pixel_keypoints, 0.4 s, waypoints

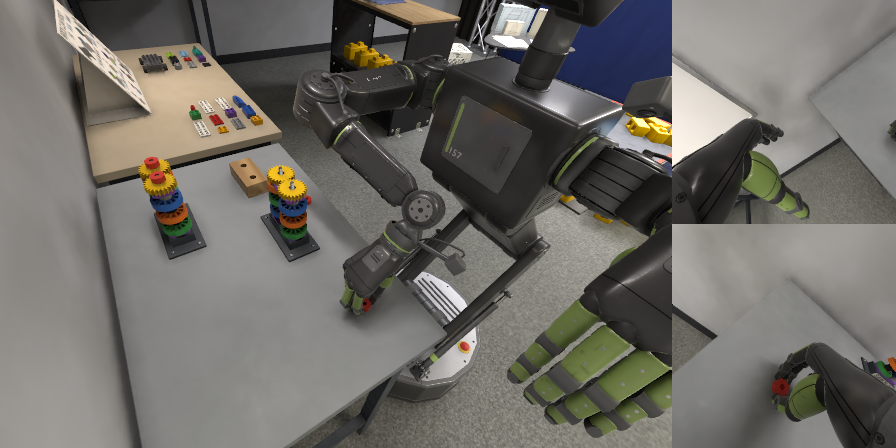R 56 157 622, -7 70 71, -84 35 -42, 17, tips 15 30 124, 24 61 125, 6 62 125, -9 40 60, -20 39 54. L 203 104 278, -7 70 72, 84 -34 41, 96, tips 15 12 123, 21 -106 124, 4 -106 125, -13 -107 122, -28 -104 102. Base. Camera 565, 7 -70 -71

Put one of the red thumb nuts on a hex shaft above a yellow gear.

R509441398508515410498523415t501511497i499494498m500494497r500500500l501500500 L843549500 B500500500
